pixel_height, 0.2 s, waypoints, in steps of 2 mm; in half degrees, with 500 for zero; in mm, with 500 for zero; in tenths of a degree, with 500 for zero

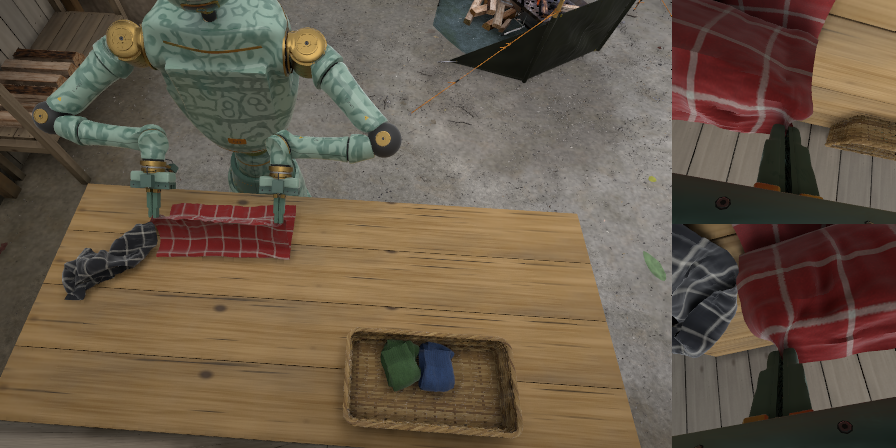R -521 971 558, -4 59 -81, 100 0 -5, 2. L -155 970 541, -5 59 -81, 100 0 -6, 2. Base. Camera 1900, 1 88 48, 100 -1 0

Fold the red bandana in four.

R156209457491501501499 L280215458492499499499 B500500500
